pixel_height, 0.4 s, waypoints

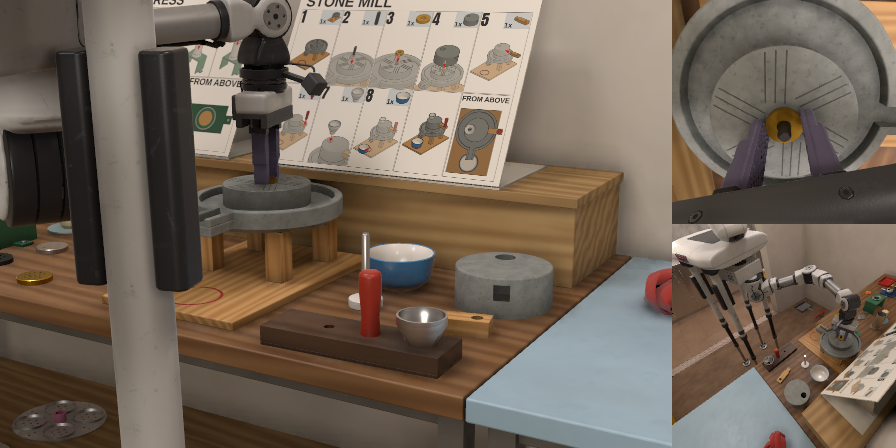R -103 287 1454, 0 100 0, -28 0 -96, 30. Camera 435, 0 24 97, 100 1 0

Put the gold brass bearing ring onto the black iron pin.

R266173148500500500518
